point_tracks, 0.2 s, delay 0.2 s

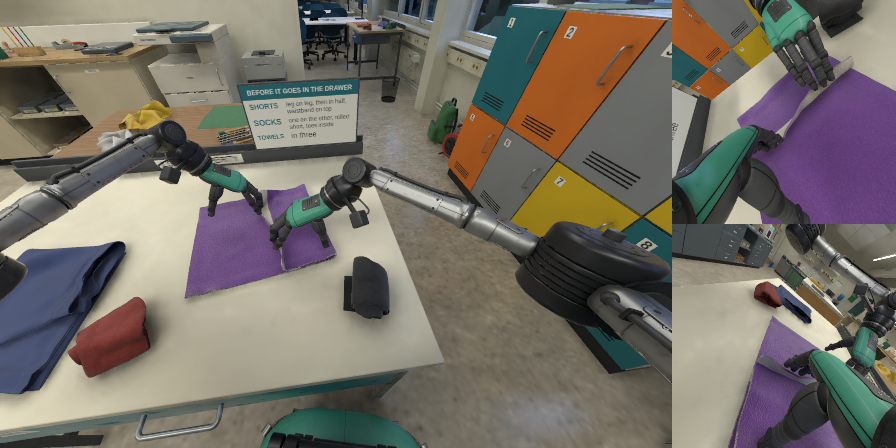R -83 47 535, -16 70 70, -98 -2 -21, 96, tips 15 -12 123, 21 105 124, 4 107 125, -13 107 121, -28 105 102. L -271 -34 605, -16 71 68, -95 9 -31, 96, tips 15 12 123, 21 -106 124, 5 -106 125, -13 -107 122, -28 -105 102. Base. Head 6 36. Camera 1233, -2 -68 -73
0: (303.5, 205.0, 0.452)
1: (324.3, 242.8, 0.547)
2: (275.2, 242.8, 0.523)
3: (0.015, -0.012, 0.123)
4: (0.021, 0.105, 0.124)
5: (0.004, 0.107, 0.125)
6: (-0.013, 0.107, 0.121)
7: (-0.028, 0.105, 0.102)
10: (227.3, 171.6, 0.523)
11: (210.8, 211.8, 0.587)
12: (257.5, 208.9, 0.623)
13: (0.015, 0.012, 0.123)
14: (0.021, -0.106, 0.124)
15: (0.005, -0.106, 0.125)
16: (-0.013, -0.107, 0.122)
17: (-0.028, -0.105, 0.102)
base: (0.000, 0.000, 0.000)
head: (0.099, 0.620)

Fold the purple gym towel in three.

0: (296.3, 203.5, 0.443)
1: (319.4, 242.2, 0.538)
2: (269.3, 242.6, 0.515)
3: (0.016, -0.012, 0.123)
4: (0.021, 0.106, 0.124)
7: (-0.028, 0.104, 0.102)
10: (216.4, 166.5, 0.512)
11: (203.5, 208.5, 0.580)
12: (250.9, 204.3, 0.612)
13: (0.015, 0.012, 0.122)
15: (0.004, -0.106, 0.125)
17: (-0.028, -0.104, 0.102)
head: (0.097, 0.621)
